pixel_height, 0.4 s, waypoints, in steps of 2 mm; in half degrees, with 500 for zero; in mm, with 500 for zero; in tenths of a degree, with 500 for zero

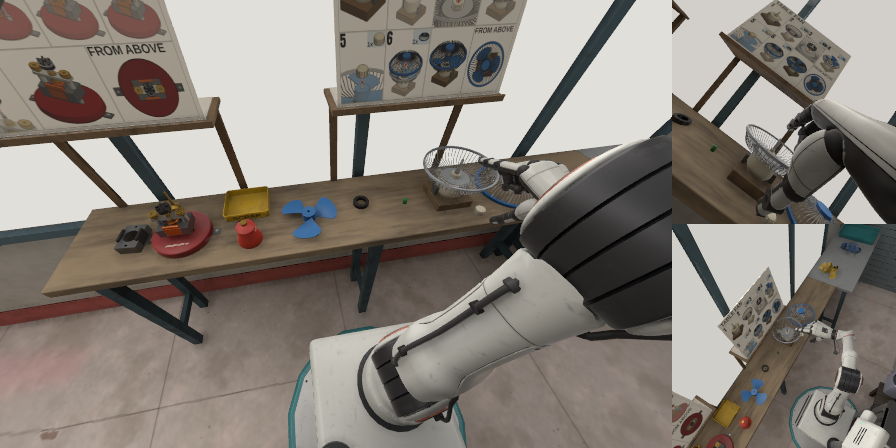R 409 436 471, -23 71 67, -27 -70 66, 99, tips 22 -15 175, 21 148 176, 8 61 105, -14 57 94, -30 56 84. Base. Camera 1369, 0 77 63, 100 0 0

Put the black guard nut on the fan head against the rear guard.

R464186468481503501475t500519501i500484502m500500501r500500500l500500500
